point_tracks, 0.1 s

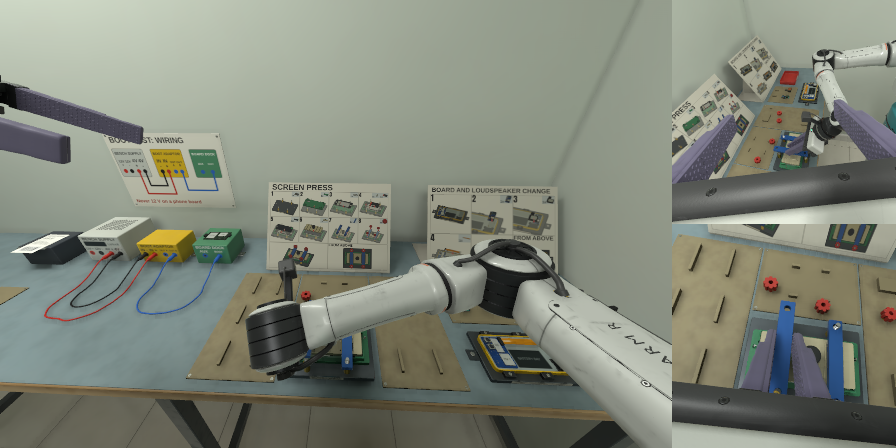R -58 214 493, 3 35 94, 100 2 -4, 21. L -267 -97 253, 89 23 39, 27 43 -86, 128. Base. Camera 506, 0 -88 -48
0: (298.7, 324.1, 0.381)
1: (299.3, 319.8, 0.494)
2: (317.8, 320.4, 0.492)
10: (-71.5, 87.9, 0.206)
11: (42.5, 145.5, 0.190)
12: (132.0, 131.6, 0.317)
base: (0.000, 0.000, 0.000)

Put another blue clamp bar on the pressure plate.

0: (298.1, 327.7, 0.380)
1: (299.7, 322.9, 0.493)
2: (316.3, 323.5, 0.491)
10: (-71.1, 87.7, 0.207)
11: (43.0, 145.3, 0.190)
12: (132.2, 131.5, 0.317)
